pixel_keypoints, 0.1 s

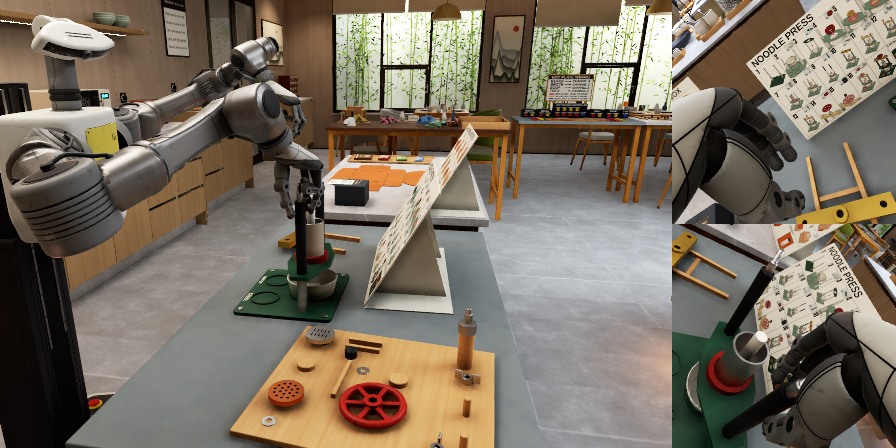R -74 -32 992, 3 95 30, 65 -25 71, 32, tips 15 27 134, 26 76 136, 6 75 135, -11 45 68. L -145 -258 1401, 0 96 29, -98 -5 19, 28, tips 15 -29 134, 25 -73 135, 7 -73 135, -11 -43 71. Base. Camera 492, -1 -96 -29

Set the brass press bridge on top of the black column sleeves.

R459381497t500500500i500499500r499499502 L448303502440367503459369502t499505500i500495500m500495500r500500500 B500500500
